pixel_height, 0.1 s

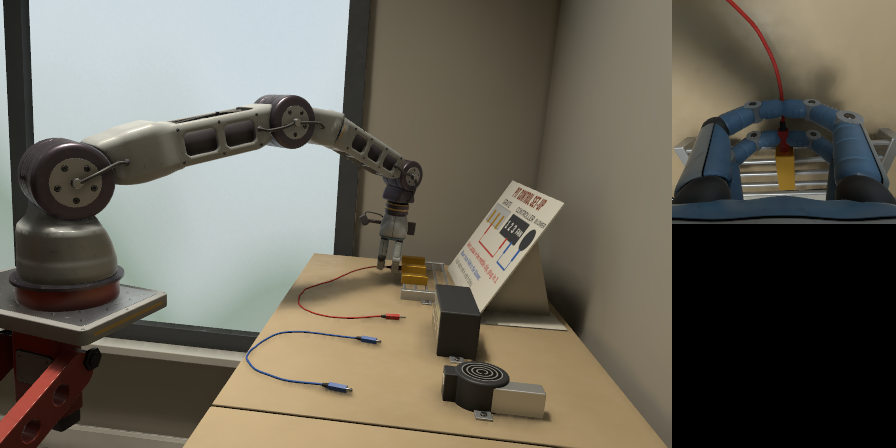R 156 379 1392, -7 100 0, 15 1 99, 0, tips 19 -6 130, 18 4 130, -18 9 128, -18 -11 129. Base. Camera 403, 1 19 98, 100 -6 0

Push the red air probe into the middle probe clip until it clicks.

R386270024500500500520t500485502i500516501m500512503r500490502 B500500500
